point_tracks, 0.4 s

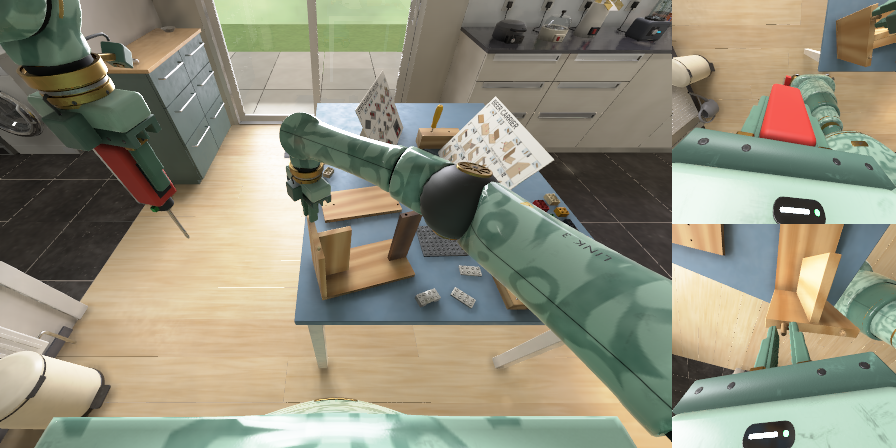R -62 -25 619, -2 65 76, 59 62 -51, 16. L -283 -68 373, -2 63 77, 97 19 -14, 42. Base. Head 0 50. Camera 710, 0 -64 -77
0: (306.3, 173.9, 0.527)
1: (305.6, 208.4, 0.628)
2: (313.5, 217.3, 0.609)
10: (82.1, 93.2, 0.280)
11: (161.9, 180.5, 0.369)
12: (125.6, 173.5, 0.377)
base: (0.000, 0.000, 0.000)
head: (-0.001, 0.874)

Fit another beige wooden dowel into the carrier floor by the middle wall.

0: (305.9, 168.4, 0.517)
1: (305.2, 204.4, 0.618)
2: (313.3, 213.3, 0.599)
10: (81.7, 92.3, 0.280)
11: (158.7, 179.4, 0.369)
12: (128.2, 173.6, 0.376)
